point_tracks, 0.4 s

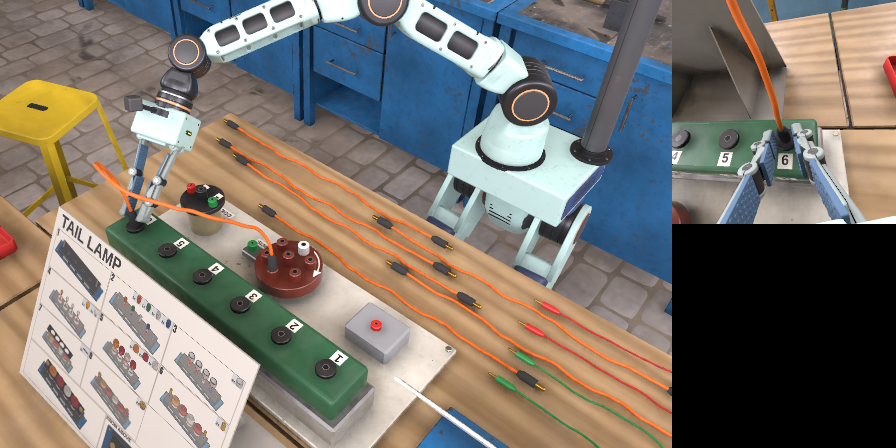R -348 -29 1133, -33 94 0, -90 -31 30, 23. Base. Camera 905, 2 -73 -68
0: (159.1, 142.1, 1.133)
1: (146.4, 210.4, 1.126)
2: (126.7, 202.9, 1.139)
base: (0.000, 0.000, 0.000)

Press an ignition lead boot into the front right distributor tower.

0: (163.8, 131.2, 1.134)
1: (150.7, 199.2, 1.127)
2: (131.8, 192.2, 1.140)
